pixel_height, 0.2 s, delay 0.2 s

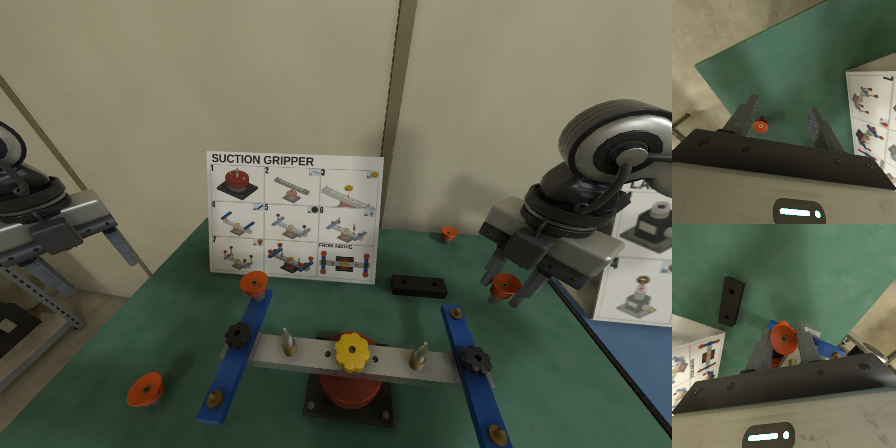R 244 272 202, 0 100 0, 52 0 -85, 31. L -381 281 239, 0 100 0, 65 0 76, 68. Base. Head 5 38. Camera 454, 0 61 79, 100 0 0

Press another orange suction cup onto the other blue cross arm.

R502286182500500500496 L098271173500500500500 B452499527
